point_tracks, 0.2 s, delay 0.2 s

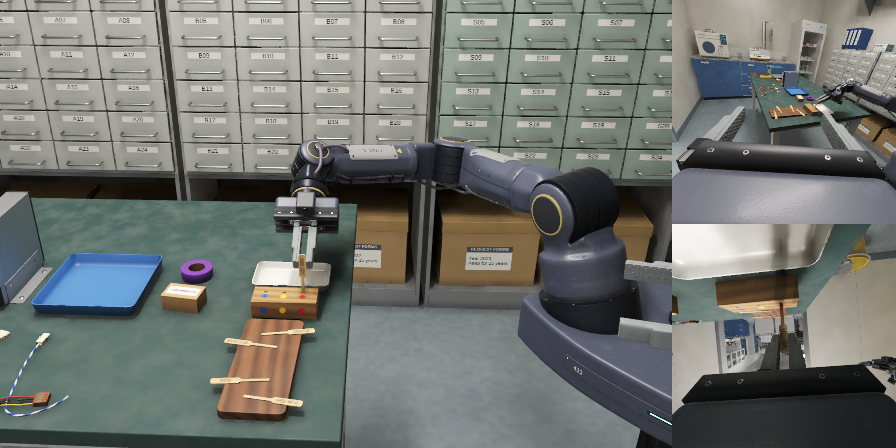R -56 60 1141, -5 78 -62, 100 2 -6, 11. L 309 77 702, -92 -11 39, 39 -42 82, 110. Camera 653, -1 -90 -44
0: (307.2, 203.8, 1.216)
1: (292.9, 258.3, 1.142)
2: (311.1, 258.7, 1.141)
10: (768.4, 316.0, 0.656)
11: (635.5, 267.8, 0.755)
12: (631.1, 332.1, 0.649)

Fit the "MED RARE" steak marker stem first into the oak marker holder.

0: (307.3, 208.7, 1.220)
1: (296.2, 263.4, 1.146)
2: (308.0, 263.6, 1.145)
10: (768.4, 316.2, 0.656)
11: (635.5, 267.8, 0.755)
12: (631.2, 332.1, 0.649)
